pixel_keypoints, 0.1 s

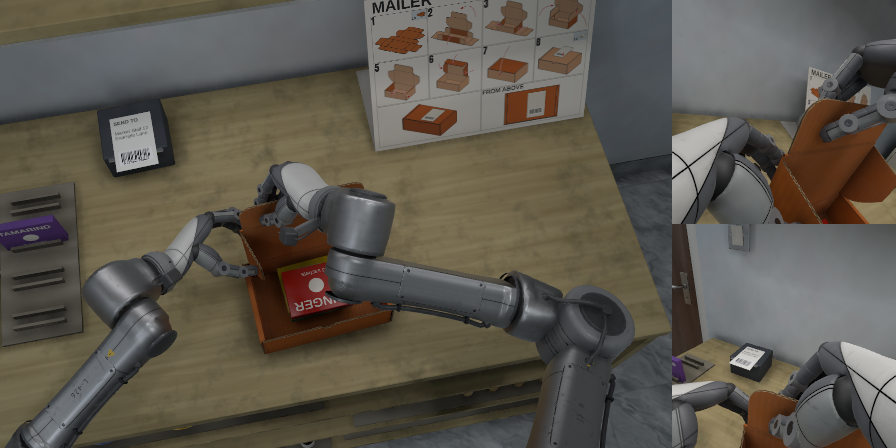R -107 -15 1159, -47 42 78, -28 -90 32, 0, tips 18 44 133, 23 58 135, 6 57 135, -11 56 131. L -135 40 1218, 82 22 53, 2 91 -41, 51, tips 13 -17 134, 25 -85 136, 7 -85 136, -12 -85 131. Base. Camera 1298, 0 -41 -91

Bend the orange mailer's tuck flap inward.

R462432505431496504428478504t495529487i498482492m500492496r500495498 L336511501405569500407504501t500501500i500500500m500500500r500500500 B500500500
